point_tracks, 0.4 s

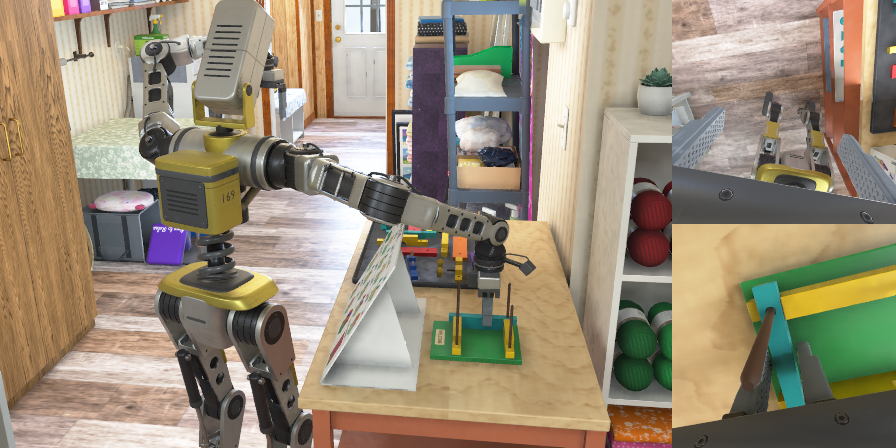R 339 210 1641, 3 94 33, -17 33 -93, 26. L -202 -320 2084, 3 94 34, 86 15 -49, 110. Base. Camera 797, -3 -94 -34
0: (488.1, 266.9, 1.601)
1: (485.6, 311.5, 1.662)
2: (486.0, 320.7, 1.620)
10: (261.7, 68.5, 2.043)
11: (282.9, 112.8, 2.052)
12: (246.1, 109.3, 2.116)
base: (0.000, 0.000, 0.000)

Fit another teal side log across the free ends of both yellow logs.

0: (488.4, 255.7, 1.593)
1: (485.9, 301.0, 1.655)
2: (486.3, 309.9, 1.612)
